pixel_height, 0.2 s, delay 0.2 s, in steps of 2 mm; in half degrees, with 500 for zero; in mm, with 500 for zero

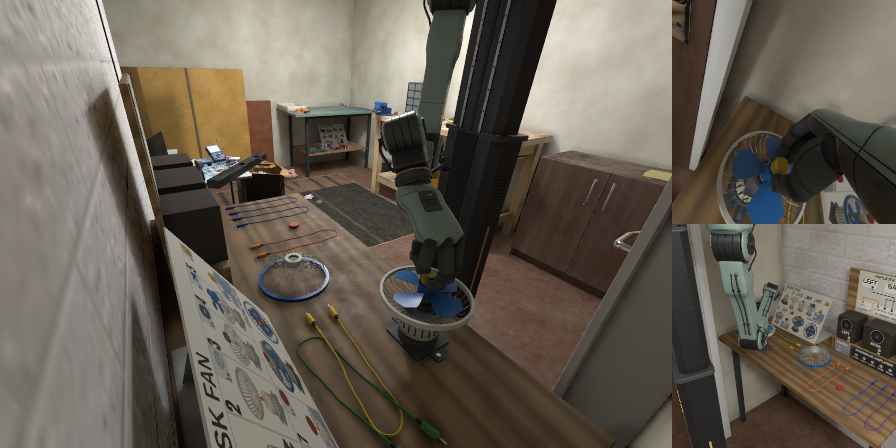R 183 337 462, -1 100 0, 31 0 -95, 27, tips 19 33 148, 30 80 150, 8 79 150, -13 49 79. Camera 1301, 1 46 89, 100 -3 0

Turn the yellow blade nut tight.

R428273482501426499501t500501500i500500500m500500500r500500500
